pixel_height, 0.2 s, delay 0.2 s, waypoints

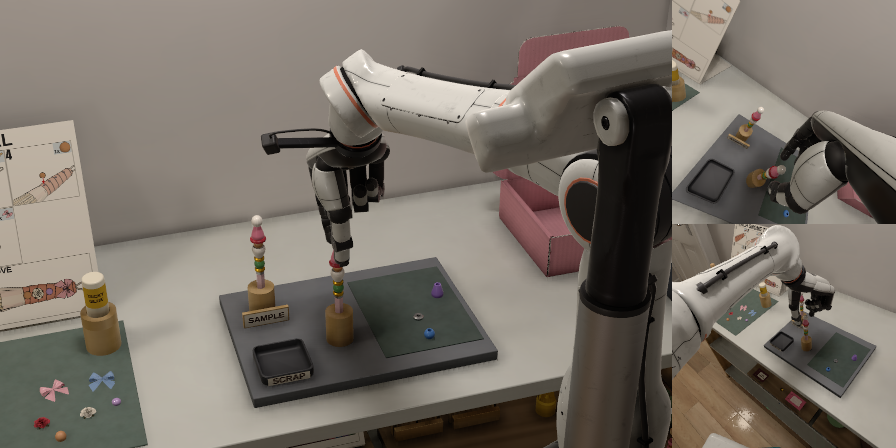R -20 830 1317, 4 99 -10, -19 11 98, 25, tips 21 34 177, 22 99 178, 9 62 105, -14 57 94, -30 55 84. Camera 1016, -1 52 85, 100 3 0

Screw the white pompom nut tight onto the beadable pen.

R335239188501471503501t500500500i499500500m500500500r500499500l500500500
